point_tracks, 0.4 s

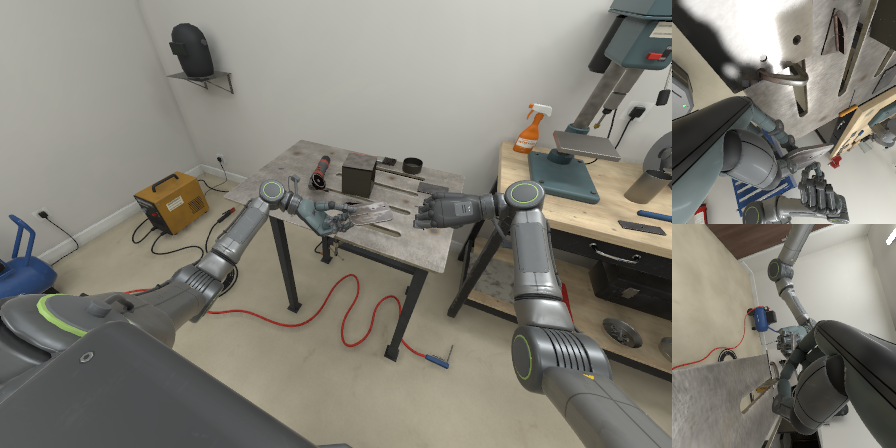R 243 4 736, -36 18 91, -93 -1 -37, 0, tips 21 45 128, 22 63 129, 8 52 79, -12 49 71, -25 48 64. L 50 -33 775, 95 -8 -31, -27 -72 -64, 0, tips 19 -45 148, 32 -63 149, 1 -63 148, -11 -44 76, -24 -45 69. Head 26 42. Camera 1511, 0 -74 -67
0: (452.3, 215.7, 0.627)
1: (422.4, 224.3, 0.740)
2: (416.8, 224.3, 0.733)
3: (0.021, 0.045, 0.128)
4: (0.022, 0.063, 0.129)
5: (0.008, 0.052, 0.079)
6: (-0.012, 0.049, 0.071)
7: (-0.025, 0.048, 0.064)
10: (314.9, 215.7, 0.812)
11: (350.7, 209.6, 0.768)
12: (352.3, 214.6, 0.781)
13: (0.019, -0.045, 0.148)
14: (0.032, -0.063, 0.149)
15: (0.001, -0.063, 0.148)
16: (-0.011, -0.044, 0.076)
17: (-0.024, -0.045, 0.069)
head: (0.459, 0.734)

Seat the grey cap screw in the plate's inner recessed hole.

0: (467.5, 217.7, 0.605)
1: (428.3, 216.2, 0.712)
2: (423.4, 217.5, 0.702)
3: (0.021, 0.047, 0.126)
4: (0.023, 0.061, 0.128)
5: (0.008, 0.052, 0.080)
6: (-0.012, 0.049, 0.070)
7: (-0.025, 0.049, 0.064)
10: (338.0, 209.7, 0.824)
11: (372.4, 210.1, 0.759)
12: (373.5, 215.4, 0.770)
13: (0.018, -0.085, 0.127)
14: (0.024, -0.045, 0.140)
15: (0.006, -0.047, 0.139)
16: (-0.012, -0.044, 0.076)
17: (-0.023, -0.045, 0.069)
